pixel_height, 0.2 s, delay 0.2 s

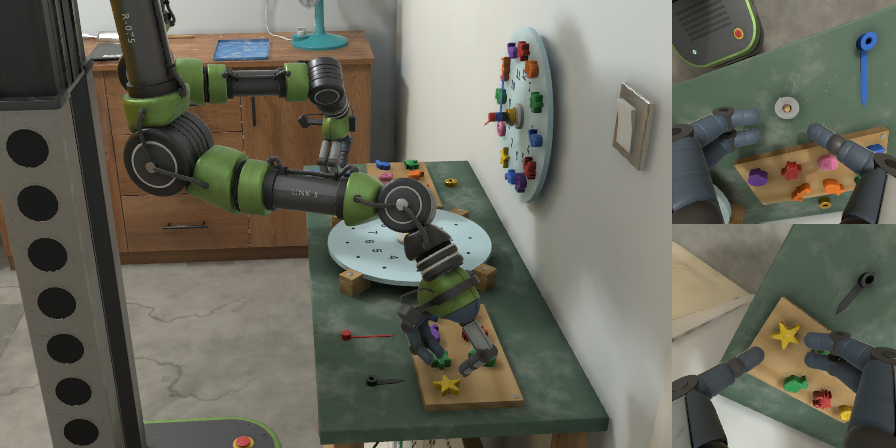R 150 678 917, 5 100 -5, -68 7 73, 39, tips 0 -28 129, 12 27 130, -12 27 130. L -3 682 1624, 0 100 -1, 33 1 94, 46, tips 0 32 129, 12 -31 131, -12 -31 131. Base. Camera 728, 0 44 90, 100 1 0

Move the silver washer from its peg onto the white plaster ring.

R448367050500500500501t500500500i500500500m500500500 L336178031501498500501t500501500i500500500m500500500 B500500500
